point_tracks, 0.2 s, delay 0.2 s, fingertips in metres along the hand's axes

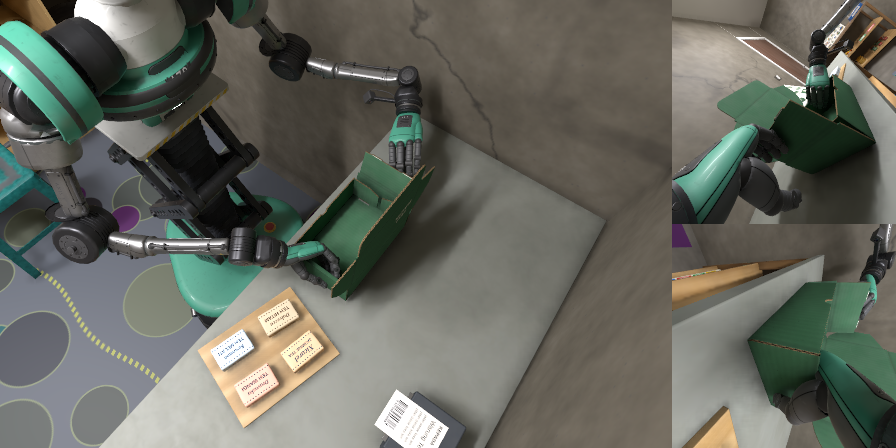R -22 129 982, 55 77 33, 61 -64 47, 3, tips 17 39 123, 20 58 124, 4 57 125, -12 57 121, -27 56 109. L 158 -125 1047, 13 90 41, 32 -43 85, 54, tips 15 -13 125, 21 -81 126, 4 -81 125, -13 -82 122, -28 -84 109. Base. Camera 1755, 1 -48 -88
0: (294.4, 239.8, 0.943)
1: (322.0, 283.3, 0.977)
2: (328.4, 276.1, 0.988)
3 thumb: (0.017, 0.039, 0.123)
4 index: (0.020, 0.058, 0.124)
5 middle: (0.004, 0.057, 0.125)
6 ring: (-0.012, 0.057, 0.121)
7 little: (-0.027, 0.056, 0.109)
10: (396.8, 121.7, 0.998)
11: (403.0, 166.5, 1.078)
12: (397.3, 176.4, 1.016)
13 thumb: (0.015, -0.013, 0.125)
14 index: (0.021, -0.081, 0.126)
15 middle: (0.004, -0.081, 0.125)
16 ring: (-0.013, -0.082, 0.122)
17 little: (-0.028, -0.084, 0.109)
base: (0.000, 0.000, 0.000)

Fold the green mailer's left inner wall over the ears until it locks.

0: (294.9, 241.6, 0.955)
1: (322.8, 284.3, 0.987)
2: (328.2, 278.3, 0.997)
3 thumb: (0.019, 0.068, 0.108)
4 index: (0.020, 0.044, 0.119)
5 middle: (0.005, 0.048, 0.121)
6 ring: (-0.012, 0.054, 0.120)
7 little: (-0.027, 0.055, 0.109)
10: (392.0, 137.7, 1.001)
11: (400.7, 184.7, 1.070)
12: (388.8, 192.5, 0.998)
13 thumb: (0.015, -0.006, 0.125)
14 index: (0.021, -0.087, 0.126)
15 middle: (0.004, -0.089, 0.125)
16 ring: (-0.013, -0.088, 0.122)
17 little: (-0.027, -0.088, 0.110)
